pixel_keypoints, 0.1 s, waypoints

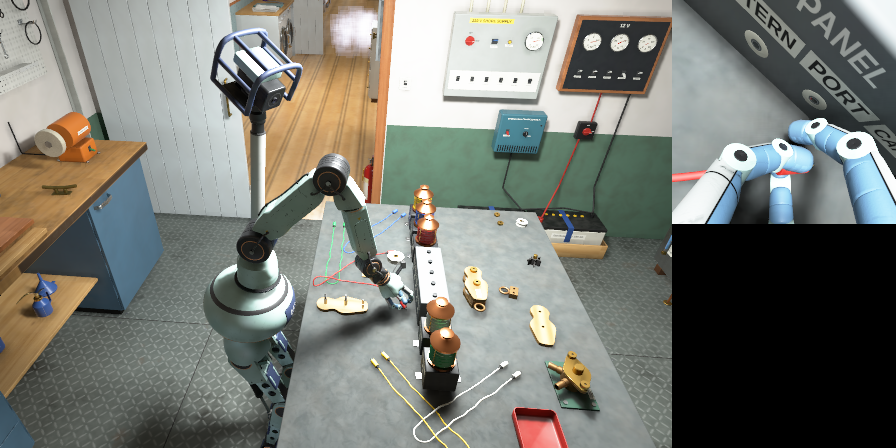R 254 281 1652, 58 59 56, 19 57 -80, 17, tips 0 16 130, 11 6 147, -20 7 149. Base. Camera 1196, 1 -82 -57

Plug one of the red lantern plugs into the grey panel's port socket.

R551587500566608497568616503t500475518i501501500m496502500 B500500500
